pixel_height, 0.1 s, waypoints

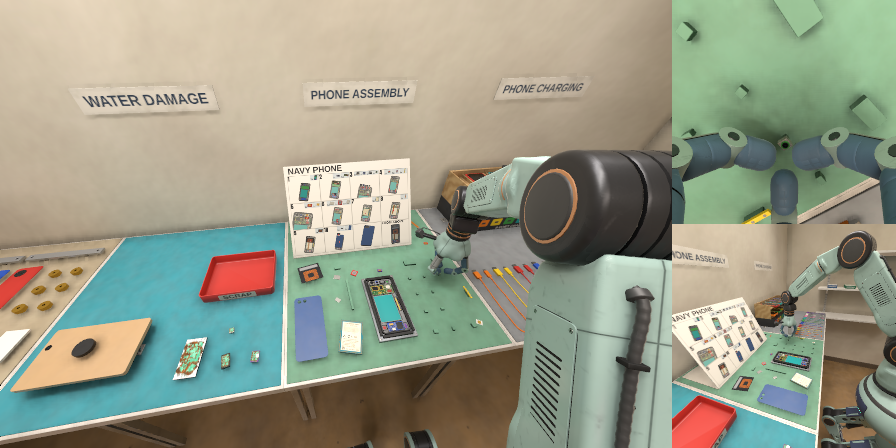R 323 552 440, 0 100 -1, 86 0 51, 13, tips 0 -15 132, 12 8 133, -13 7 133. Base. Camera 576, 0 64 77, 100 0 0

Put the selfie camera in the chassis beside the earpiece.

R439270023500490500501t500500500i500500500m500500500 B500500500
